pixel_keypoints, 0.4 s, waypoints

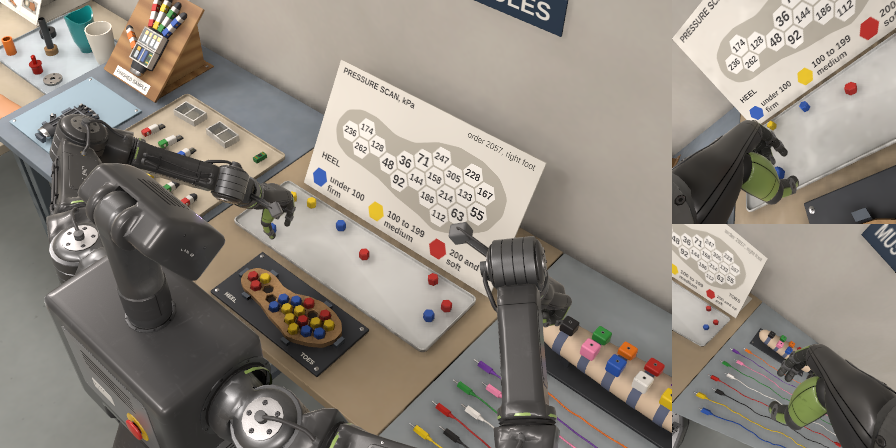R 270 153 1255, -11 77 63, 71 -38 59, 38, tips 15 21 124, 24 73 125, 6 73 125, -10 40 66, -21 39 59. L -123 7 1845, 4 71 71, -63 56 -53, 19, tips 15 -23 124, 15 -71 126, 6 -43 74, -10 -41 66, -21 -39 59. Base. Camera 1373, -4 -70 -71

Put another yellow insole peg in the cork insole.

R700563500669664501689640499t500500500i500501500m500500500r500500500l500500500 L466398539463466536475449538t500500500i500500500m500500500r500500500l500500499 B500500500
